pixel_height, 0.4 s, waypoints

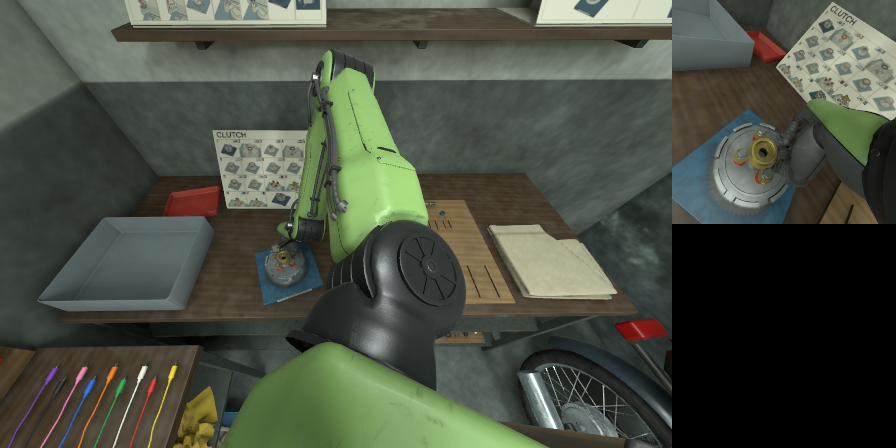R -148 610 373, -8 99 -12, -52 6 85, 0, tips 18 36 106, 20 56 108, 7 45 63, -10 43 56. Base. Head -66 52. Camera 703, 0 79 61, 100 0 0

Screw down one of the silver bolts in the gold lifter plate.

R288248093500500500505t500496500i500504500m500500500r500500500 B500500500
